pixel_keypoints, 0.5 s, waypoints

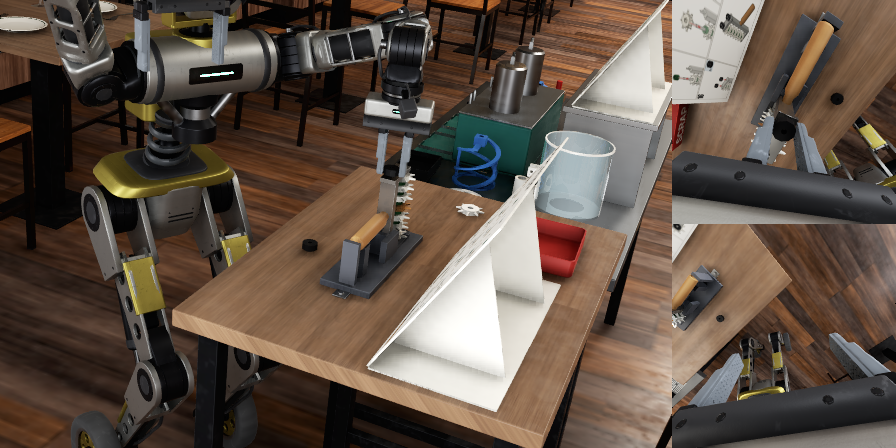R -224 -241 1351, -10 90 42, -80 18 -58, 110. L 95 -96 1580, -10 90 42, -98 -16 11, 27. Base. Camera 741, 10 -90 -42

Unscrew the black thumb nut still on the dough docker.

R348134500 L563314500549418490560410510 B500500500
